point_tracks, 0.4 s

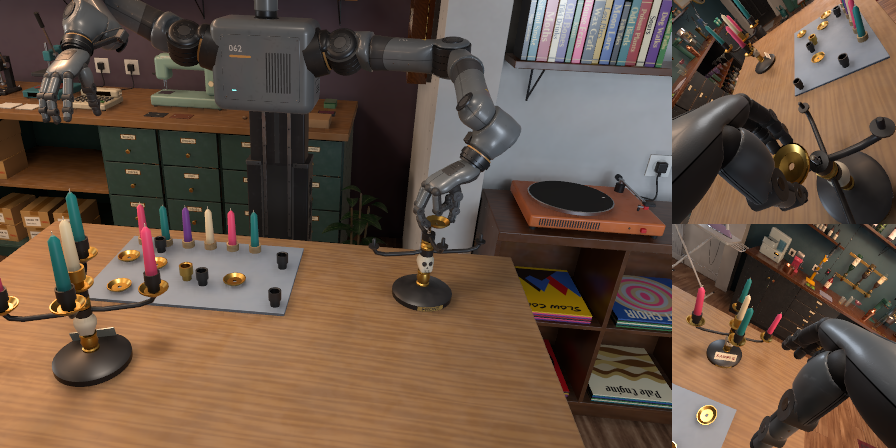R -544 -236 1120, 8 95 29, -18 30 -94, 96, tips 17 -13 122, 29 106 123, 6 107 125, -18 107 121. L 216 -13 1137, -5 90 44, 95 -10 30, 46, tips 16 -9 124, 26 -72 125, 6 -72 124, -14 -43 57. Camera 1557, 3 -90 -44
0: (66.2, 52.8, 1.086)
1: (95.5, 109.3, 1.175)
2: (60.9, 114.8, 1.066)
3: (0.017, -0.013, 0.122)
4: (0.029, 0.106, 0.123)
5: (0.006, 0.107, 0.125)
6: (-0.018, 0.107, 0.121)
10: (442.5, 164.4, 1.084)
11: (448.5, 215.6, 1.147)
12: (421.1, 218.5, 1.127)
13: (0.016, -0.009, 0.124)
14: (0.026, -0.072, 0.125)
15: (0.006, -0.072, 0.124)
16: (-0.014, -0.043, 0.057)

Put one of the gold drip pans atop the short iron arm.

0: (66.2, 52.8, 1.086)
1: (95.4, 109.3, 1.175)
2: (60.8, 114.8, 1.066)
10: (439.3, 163.4, 1.093)
11: (442.8, 214.8, 1.153)
12: (421.5, 217.0, 1.137)
13: (0.017, -0.018, 0.123)
14: (0.026, -0.069, 0.124)
15: (0.006, -0.068, 0.123)
16: (-0.013, -0.043, 0.057)
